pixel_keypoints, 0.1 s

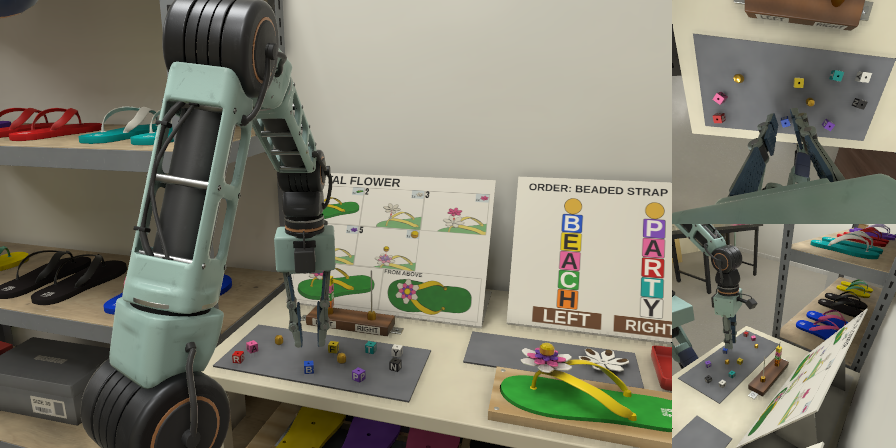R -45 185 972, 3 96 29, 100 -3 1, 26. Base. Camera 502, -3 -96 -27

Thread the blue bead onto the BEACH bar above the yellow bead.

R469575481458676479485673482
